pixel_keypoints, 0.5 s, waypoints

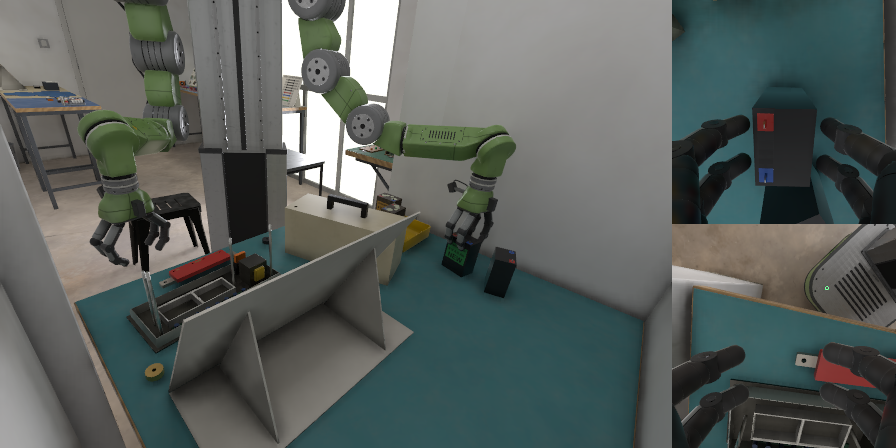R -437 63 705, -7 89 45, 49 -36 79, 60, tips 18 -37 138, 18 38 138, -18 38 139, -18 -38 139. L 347 42 859, -7 89 45, 84 -19 51, 58, tips 18 38 147, 18 -36 147, -18 -37 147, -18 38 147. Base. Camera 494, 7 -89 -45

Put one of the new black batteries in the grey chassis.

R290466500286552504318531497t500501500i500499500m500500500r500500500 L638466507631524497620530515t500477495i500529492m500529493r500471493 B500500500
